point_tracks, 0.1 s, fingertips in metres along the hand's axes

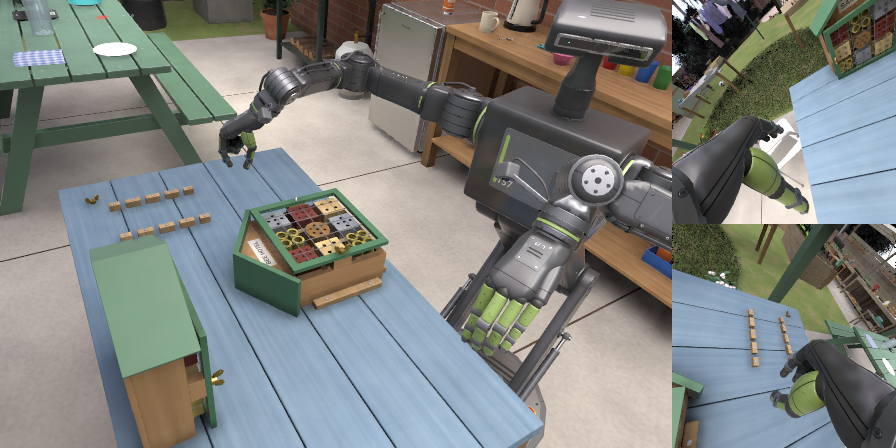R -236 -147 1179, -7 81 59, -99 -11 3, 13, tips 15 27 124, 15 66 125, 7 44 75, -10 41 66, -22 39 59. L 226 132 697, -8 80 60, 72 -37 59, 96, tips 15 12 123, 21 -106 124, 4 -106 125, -13 -107 122, -28 -104 102. Base. Camera 771, 8 -80 -60
0: (234.4, 115.5, 1.108)
1: (243.6, 162.9, 1.178)
2: (230.0, 161.4, 1.179)
3 thumb: (0.015, 0.027, 0.124)
4 index: (0.015, 0.066, 0.125)
5 middle: (0.007, 0.044, 0.075)
6 ring: (-0.010, 0.041, 0.066)
7 little: (-0.022, 0.039, 0.059)
10: (519.1, 251.4, 0.625)
11: (514.2, 296.9, 0.731)
12: (470.9, 336.2, 0.663)
13 thumb: (0.015, 0.012, 0.123)
14 index: (0.021, -0.106, 0.124)
15 middle: (0.004, -0.106, 0.125)
16 ring: (-0.013, -0.107, 0.122)
17 little: (-0.028, -0.104, 0.102)
base: (0.000, 0.000, 0.000)

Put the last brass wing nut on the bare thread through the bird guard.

0: (219.0, 106.4, 1.139)
1: (228.0, 153.5, 1.208)
2: (215.5, 151.0, 1.213)
3 thumb: (0.016, 0.027, 0.124)
4 index: (0.015, 0.066, 0.126)
6 ring: (-0.010, 0.041, 0.067)
7 little: (-0.021, 0.039, 0.059)
10: (519.2, 251.4, 0.625)
11: (514.2, 296.9, 0.731)
12: (470.9, 336.2, 0.663)
